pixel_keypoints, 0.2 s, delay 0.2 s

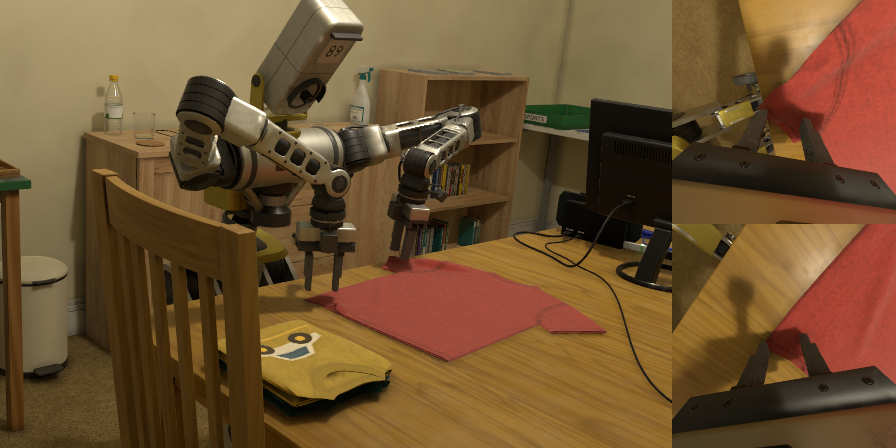R -28 118 1591, -8 96 25, 98 3 20, 43. L 147 60 1856, -18 93 31, 33 36 -87, 46. Base. Camera 1302, 8 -96 -25

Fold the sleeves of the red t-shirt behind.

R489501496470587501498591491 L572464497571545503554530495 B500500500
